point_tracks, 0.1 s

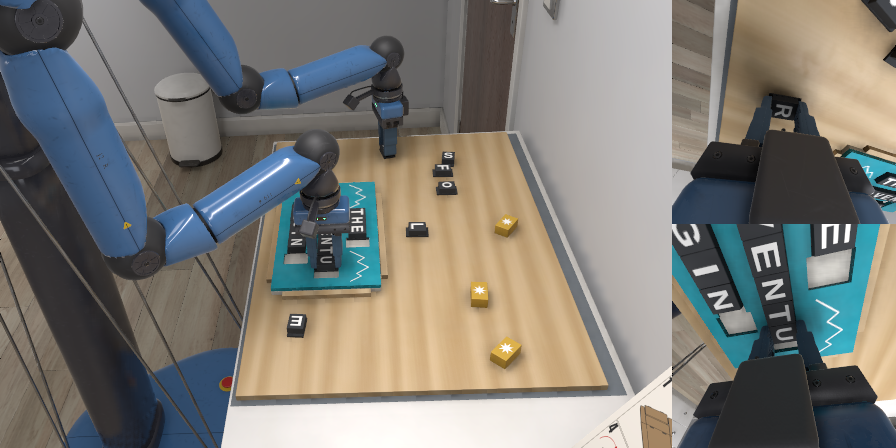R -18 63 1197, 6 80 59, 100 -4 -5, 33. L 120 -183 1523, 6 80 60, 19 58 -79, 33. Base. Camera 1590, -6 -80 -60
0: (320.2, 203.4, 1.126)
1: (310.5, 257.9, 1.198)
2: (339.4, 256.8, 1.196)
10: (386.1, 97.3, 1.450)
11: (389.6, 149.9, 1.502)
12: (383.8, 138.8, 1.544)
base: (0.000, 0.000, 0.000)

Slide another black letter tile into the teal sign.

0: (321.3, 199.4, 1.136)
1: (307.0, 253.5, 1.209)
2: (344.3, 252.3, 1.206)
10: (386.0, 94.1, 1.446)
11: (389.2, 146.1, 1.501)
12: (384.3, 136.9, 1.535)
